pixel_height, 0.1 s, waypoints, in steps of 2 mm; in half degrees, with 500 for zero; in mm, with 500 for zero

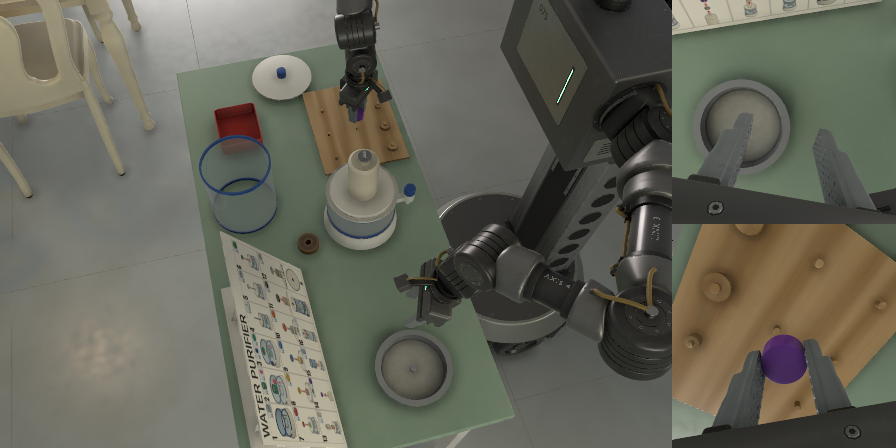R 55 1269 1041, -1 100 1, -53 0 -85, 33. L 146 1136 451, -35 94 5, 14 0 99, 50. Camera 2077, 0 87 49, 100 0 0

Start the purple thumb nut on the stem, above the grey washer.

R357114424500464499488 L411307471500501499500
